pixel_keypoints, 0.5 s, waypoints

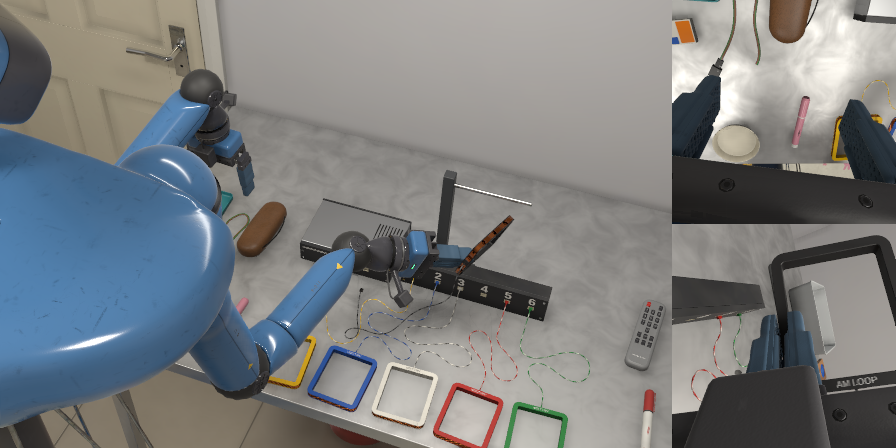R 242 63 1707, 95 6 29, 28 -52 -81, 8. L -214 -85 1751, 9 66 74, 88 29 -37, 94. Base. Camera 1451, 0 -69 -73

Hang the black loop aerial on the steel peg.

R609533519669534503672525507 L377365500 B500500500
